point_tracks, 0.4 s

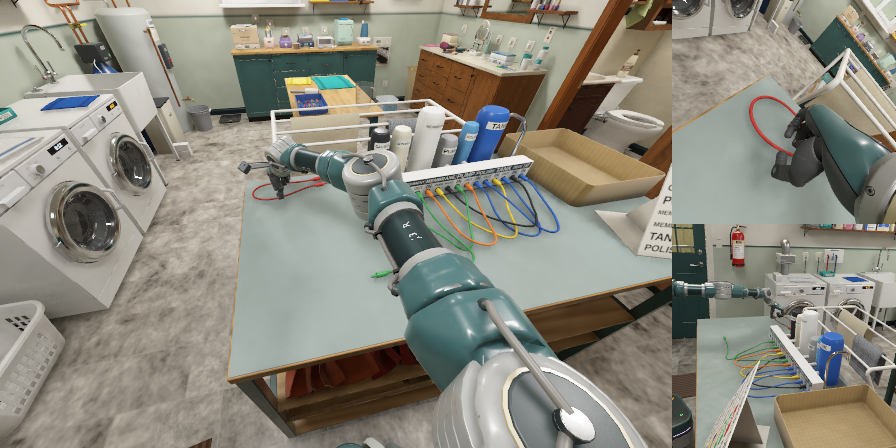R -197 -102 841, 0 73 69, -42 -63 66, 12, tips 17 28 106, 17 66 107, 7 43 74, -10 40 66, -21 39 59. Base. Head -36 43. Camera 1380, 0 -73 -68
0: (271.1, 161.4, 0.758)
1: (278.6, 195.6, 0.830)
2: (276.1, 190.5, 0.851)
3: (0.017, 0.028, 0.106)
4: (0.017, 0.066, 0.107)
5: (0.007, 0.043, 0.074)
6: (-0.010, 0.040, 0.066)
7: (-0.021, 0.039, 0.059)
base: (0.000, 0.000, 0.000)
head: (-0.627, 0.749)

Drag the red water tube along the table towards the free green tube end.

0: (271.9, 168.2, 0.775)
1: (279.0, 200.7, 0.849)
2: (276.9, 196.3, 0.867)
3: (0.017, 0.029, 0.106)
4: (0.017, 0.065, 0.107)
5: (0.006, 0.043, 0.075)
